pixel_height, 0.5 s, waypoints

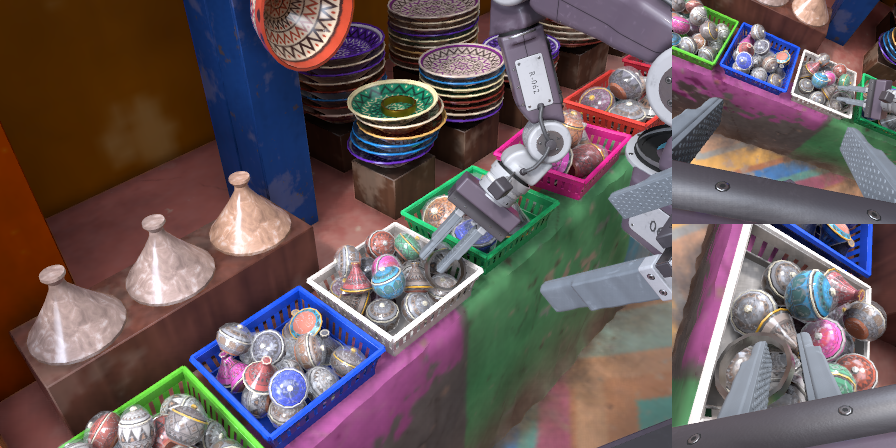R 101 691 818, -67 73 -15, -73 -61 32, 26. L 180 337 399, -48 68 55, 66 -14 74, 110. Camera 790, -6 59 80, 100 10 0

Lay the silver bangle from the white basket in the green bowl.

R434257099500500500474 L597244453500500500500
